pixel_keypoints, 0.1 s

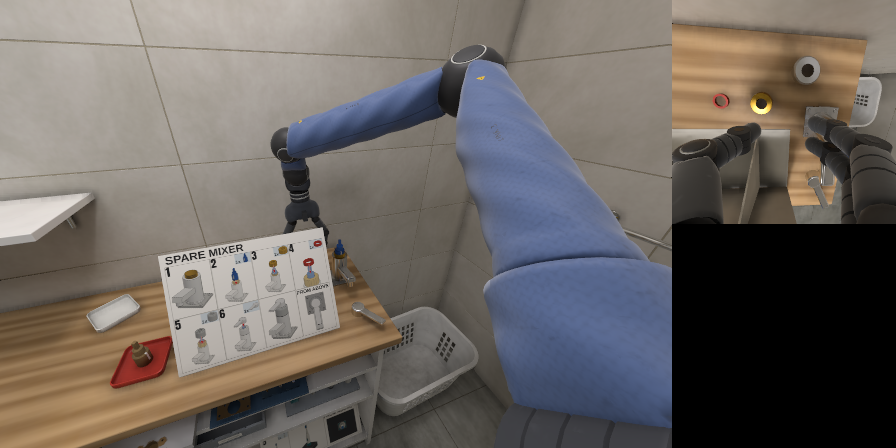R -99 76 845, 7 87 49, 95 -21 24, 60, tips 0 -42 177, 15 40 178, -15 40 178. Base. Camera 615, 0 -88 -48

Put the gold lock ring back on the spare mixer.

R459501521451549518476540524t500500500i500500500m500500500 B500500500
